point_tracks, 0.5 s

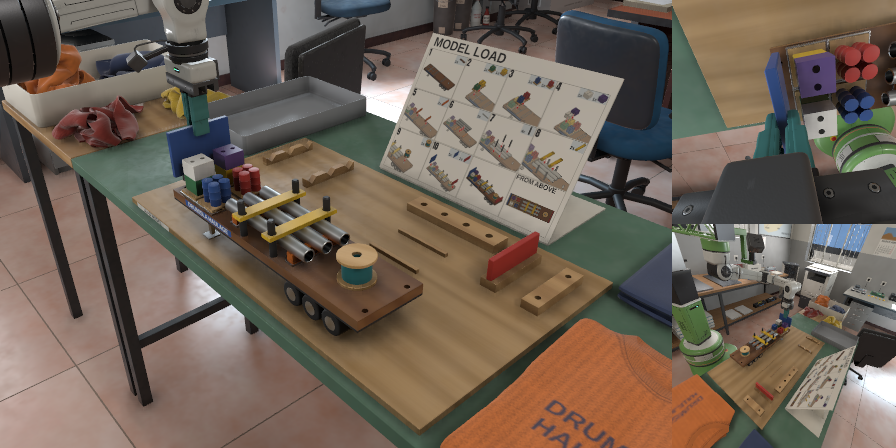R -245 -174 1128, 2 86 51, 65 38 -66, 9. Base. Camera 606, -2 -86 -51
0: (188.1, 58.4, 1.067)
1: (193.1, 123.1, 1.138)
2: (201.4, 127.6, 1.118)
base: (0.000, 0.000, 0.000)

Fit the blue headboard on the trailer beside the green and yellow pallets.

0: (189.2, 65.5, 1.072)
1: (195.6, 130.0, 1.140)
2: (201.2, 133.3, 1.127)
